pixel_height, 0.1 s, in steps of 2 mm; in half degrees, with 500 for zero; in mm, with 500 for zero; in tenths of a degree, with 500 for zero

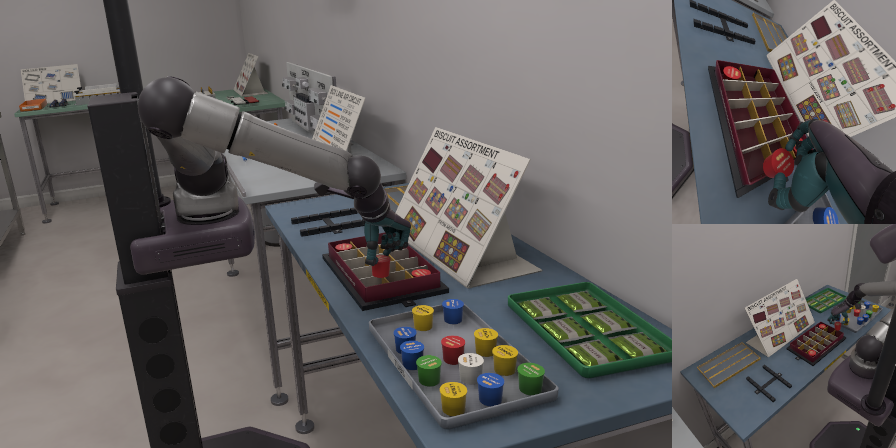R 56 519 1198, -6 100 -3, 53 5 85, 22, tips 17 21 107, 17 71 108, 6 44 64, -10 41 58, -22 41 52. Base. Camera 1460, -3 34 94, 100 7 0

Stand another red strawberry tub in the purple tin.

R374261468500492501485t500503499i501495499m500500500r500500500l501499500
